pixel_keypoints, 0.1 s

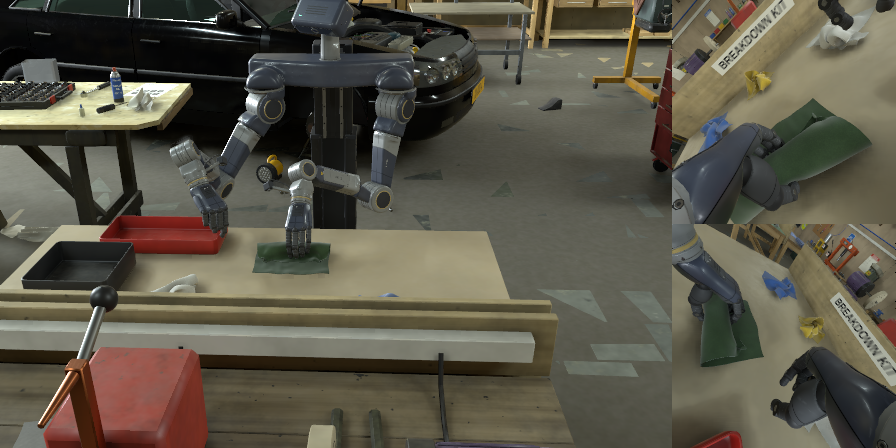R -336 20 1884, 1 91 42, 67 31 -68, 11, tips 15 28 124, 15 65 125, 7 43 74, -10 40 66, -21 40 59. L -124 77 1962, 1 93 38, 8 -38 92, 43, tips 16 -20 124, 21 -77 125, 4 -78 125, -13 -75 122, -28 -76 110. Base. Camera 1744, -1 -90 -43

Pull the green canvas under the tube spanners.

R379451500378505502386512498t500500500i500500500m500500500r500500500l500500499 L456481502459532498457541505t500499500i500505500m500503500r500505500l500504500 B500500500
